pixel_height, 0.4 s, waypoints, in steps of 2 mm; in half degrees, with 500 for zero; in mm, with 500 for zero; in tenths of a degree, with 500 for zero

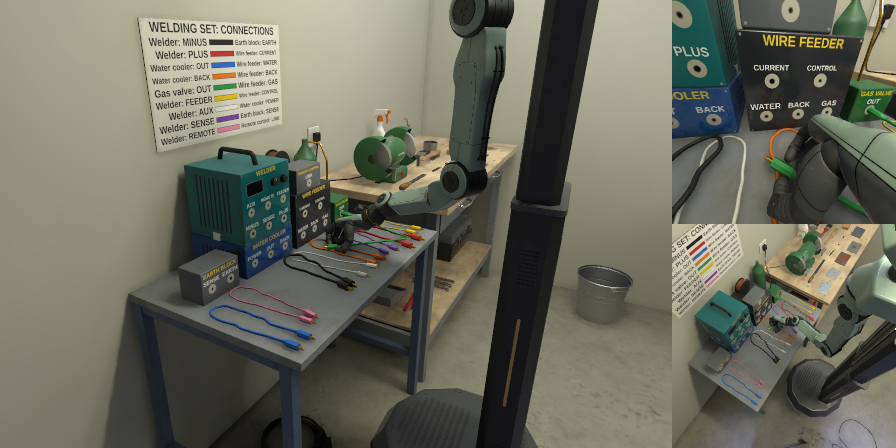R -11 677 1474, -47 84 -27, -53 -2 85, 15, tips 22 32 128, 23 80 131, 8 52 89, -13 48 79. Base. Camera 1480, 0 37 93, 100 0 0

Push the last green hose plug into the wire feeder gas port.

R332249401500500500492t500505500i501494500m500500500r500500501 B500500500
